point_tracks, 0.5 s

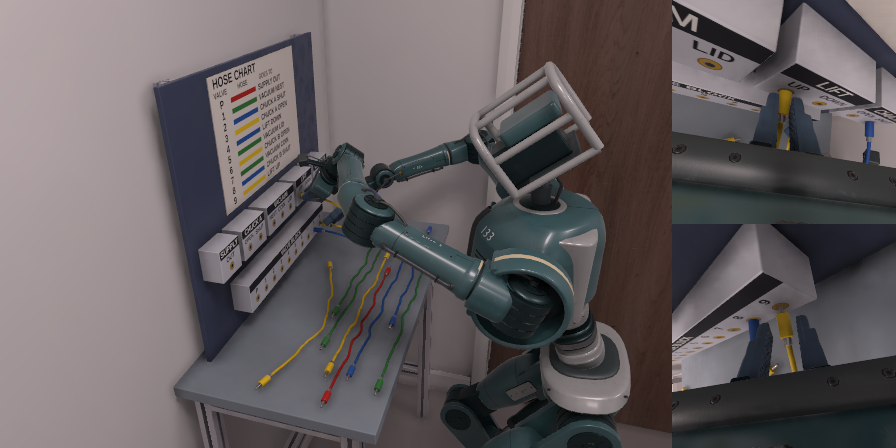R -19 -7 1616, -74 65 16, 29 11 95, 27. L -76 -81 1450, -51 36 78, 31 -77 56, 13. Base. Camera 1618, -5 -89 -44
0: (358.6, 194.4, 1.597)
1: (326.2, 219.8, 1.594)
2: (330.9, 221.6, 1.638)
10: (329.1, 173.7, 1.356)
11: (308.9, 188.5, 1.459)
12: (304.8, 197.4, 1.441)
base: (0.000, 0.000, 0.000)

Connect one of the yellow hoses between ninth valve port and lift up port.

0: (359.0, 193.9, 1.596)
1: (327.9, 219.7, 1.606)
2: (330.0, 220.4, 1.625)
10: (328.0, 174.3, 1.357)
11: (307.0, 190.9, 1.456)
12: (304.5, 196.4, 1.445)
